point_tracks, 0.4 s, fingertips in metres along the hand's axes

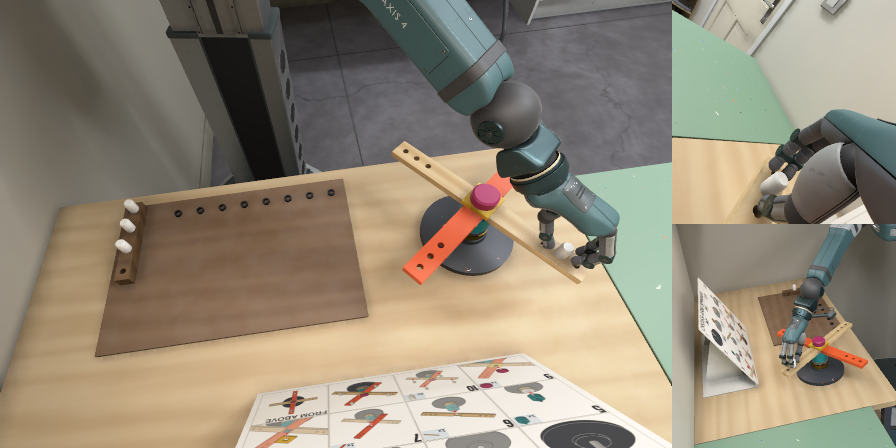R 337 36 521, 21 62 76, 74 40 -54, 25, tips 15 25 124, 24 65 125, 6 65 125. Base. Camera 605, -5 -51 -86
0: (592.8, 191.2, 0.430)
1: (549.0, 240.7, 0.533)
2: (582.8, 254.4, 0.509)
3 thumb: (0.015, 0.025, 0.124)
4 index: (0.024, 0.065, 0.125)
5 middle: (0.006, 0.065, 0.125)
base: (0.000, 0.000, 0.000)

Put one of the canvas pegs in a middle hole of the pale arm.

0: (597.4, 183.5, 0.418)
1: (547.9, 234.2, 0.524)
2: (590.9, 251.2, 0.493)
3 thumb: (0.015, 0.017, 0.124)
4 index: (0.023, 0.069, 0.125)
5 middle: (0.006, 0.070, 0.125)
